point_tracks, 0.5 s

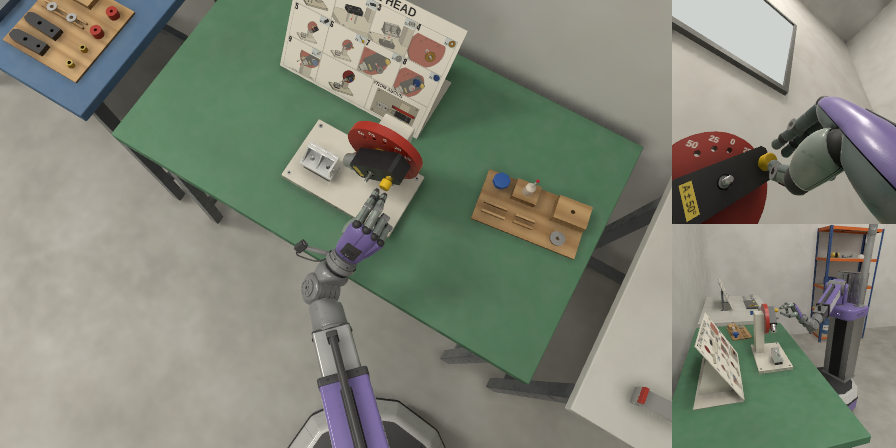R 81 -51 1003, 51 -83 23, 20 -14 -97, 12, tips 15 32 122, 24 59 122, 6 58 123, -9 31 79, -18 32 70. Base. Camera 1201, -1 -27 -96
0: (345.0, 248.1, 0.976)
1: (373.6, 198.9, 1.019)
2: (378.2, 195.8, 0.988)
3: (0.015, 0.032, 0.122)
4: (0.024, 0.059, 0.122)
5: (0.006, 0.058, 0.123)
6: (-0.009, 0.031, 0.079)
7: (-0.018, 0.032, 0.070)
base: (0.000, 0.000, 0.000)

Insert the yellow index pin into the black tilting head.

0: (348.6, 241.8, 0.979)
1: (377.9, 192.4, 1.016)
2: (380.8, 190.4, 0.997)
3: (0.015, 0.044, 0.119)
4: (0.023, 0.052, 0.121)
5: (0.006, 0.052, 0.121)
6: (-0.008, 0.030, 0.076)
7: (-0.017, 0.032, 0.068)
